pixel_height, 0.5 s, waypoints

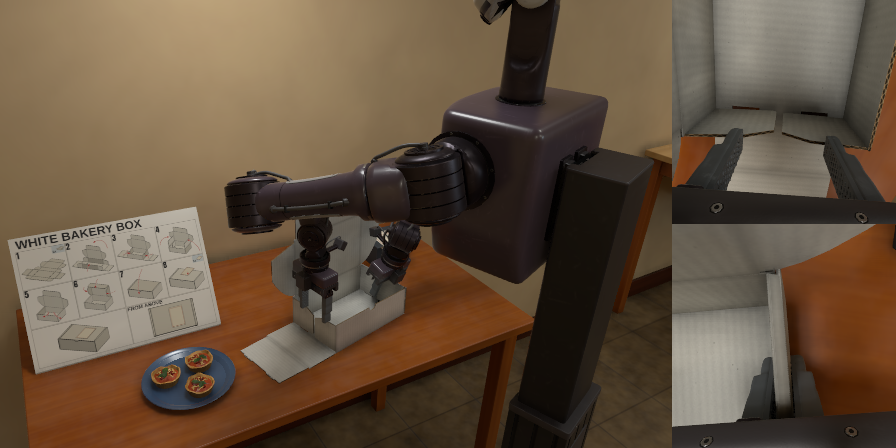R 129 847 1310, -26 93 27, 73 1 68, 11. L -33 790 1131, 1 100 1, 68 0 -74, 69. Base. Camera 876, 1 44 90, 100 -2 0

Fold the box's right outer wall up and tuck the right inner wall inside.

R376292017499500498498 L314313077499500500501 B500500500
